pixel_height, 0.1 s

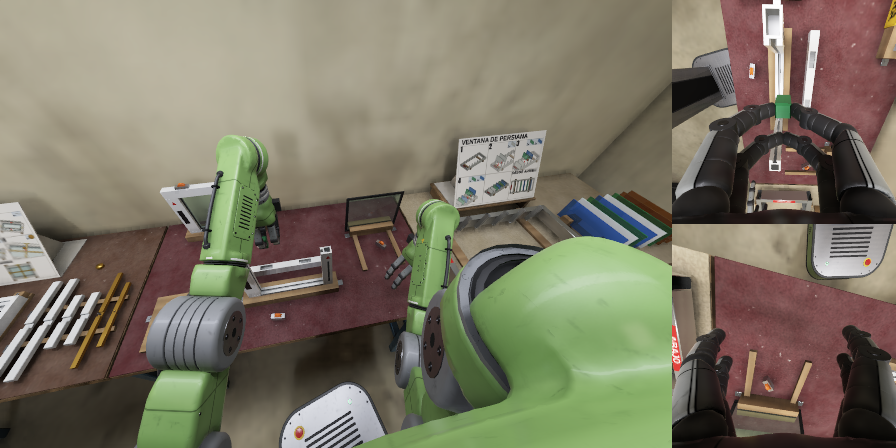R 238 637 361, 0 100 0, -90 0 -43, 126, tips 18 -74 147, 18 74 147, -18 74 147, -18 -74 147. L -183 494 385, 0 100 -1, -18 1 98, 11, tips 19 12 146, 18 -15 146, -18 -5 143, -18 4 143. Base. Camera 798, 0 75 66, 100 0 0

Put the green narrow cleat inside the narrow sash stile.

L290234300501500499489t500476487i500536479m500526484r500473483 B500500500
